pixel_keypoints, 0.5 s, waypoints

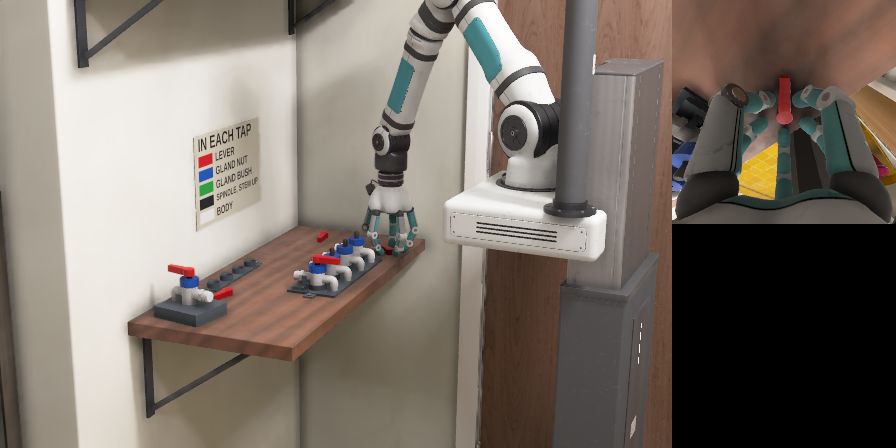R 125 54 2364, 0 97 26, 88 12 -47, 44, tips 0 -30 146, 28 -9 147, 17 24 147, -18 24 147, -29 -9 147. Base. Camera 666, 0 -97 -25

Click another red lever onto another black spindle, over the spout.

R553459500542531499563535501t500505501i494502500m495494500r504495500l508502500 B500500500
